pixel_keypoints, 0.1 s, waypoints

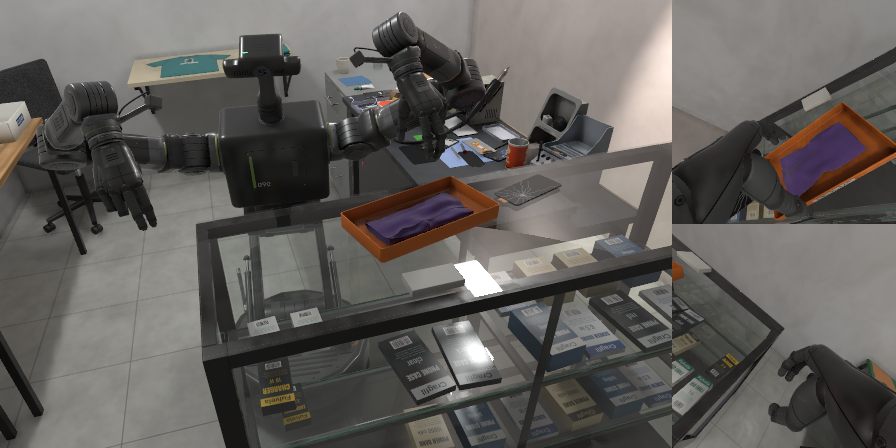R -352 -17 931, 14 82 56, 42 46 -78, 41, tips 15 19 124, 23 74 125, 6 75 125, -10 41 66, -21 39 60. L 165 -162 1031, 4 84 54, -49 -45 75, 94, tips 15 7 124, 24 -101 125, 6 -101 125, -10 -41 66, -21 -39 60. Base. Camera 586, -5 -84 -54

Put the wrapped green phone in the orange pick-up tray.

done
